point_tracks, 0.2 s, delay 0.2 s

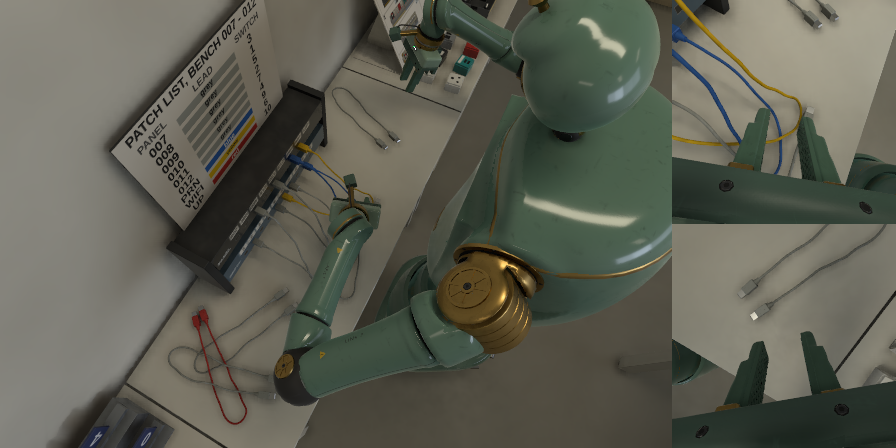R 192 -381 1069, -21 47 86, -29 -87 41, 33. L 56 -57 996, 13 -34 93, 98 16 -8, 28. Base. Camera 998, -2 -41 -91
0: (425.0, 42.2, 0.967)
1: (410.3, 87.9, 1.058)
2: (403.2, 73.7, 1.080)
10: (353.3, 215.6, 0.885)
11: (367.0, 201.5, 0.994)
12: (348.1, 198.5, 0.998)
base: (0.000, 0.000, 0.000)

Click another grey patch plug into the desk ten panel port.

0: (425.0, 42.2, 0.966)
1: (410.3, 87.9, 1.058)
2: (403.2, 73.6, 1.080)
10: (364.0, 219.8, 0.941)
11: (381.5, 208.7, 1.047)
12: (364.3, 202.9, 1.055)
